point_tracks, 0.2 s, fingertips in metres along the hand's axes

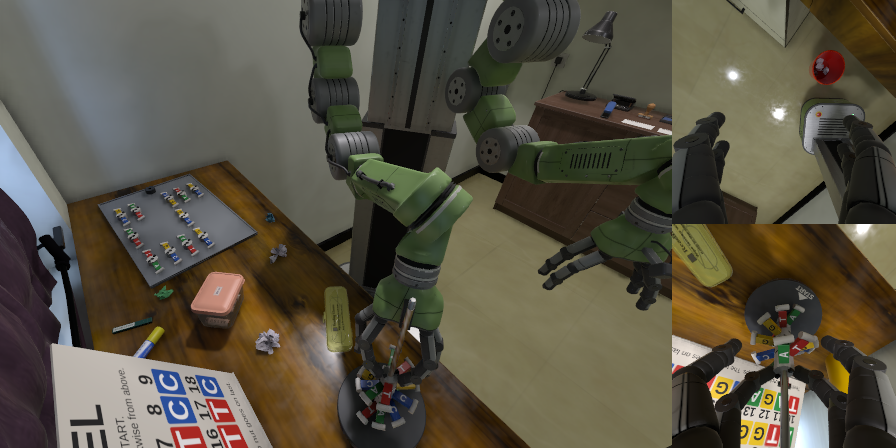R 86 213 464, -13 94 33, 95 21 -22, 89, tips 19 -55 146, 18 50 150, -18 17 146, -18 -18 146. L 467 113 558, -3 78 63, -96 -19 19, 126, tips 18 74 147, 18 -74 147, -18 -74 147, -18 74 147. Base. Camera 579, 3 -78 -63
0: (408.3, 295.7, 0.425)
1: (356.7, 352.8, 0.476)
2: (428.1, 375.3, 0.452)
3 thumb: (0.019, -0.055, 0.146)
4 index: (0.018, 0.050, 0.150)
5 middle: (-0.018, 0.017, 0.146)
6 ring: (-0.018, -0.018, 0.146)
10: (633.4, 235.4, 0.483)
11: (547.2, 275.8, 0.572)
12: (637.2, 294.5, 0.544)
13 thumb: (0.018, 0.074, 0.147)
14 index: (0.018, -0.074, 0.147)
15 middle: (-0.018, -0.074, 0.147)
16 ring: (-0.018, 0.074, 0.147)
base: (0.000, 0.000, 0.000)

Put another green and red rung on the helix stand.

0: (408.0, 295.9, 0.425)
1: (351.9, 351.4, 0.478)
2: (433.2, 377.1, 0.451)
3 thumb: (0.019, -0.058, 0.146)
4 index: (0.018, 0.063, 0.147)
5 middle: (-0.018, 0.024, 0.145)
6 ring: (-0.018, -0.025, 0.145)
10: (633.3, 235.3, 0.483)
11: (547.2, 275.9, 0.572)
12: (637.2, 294.5, 0.544)
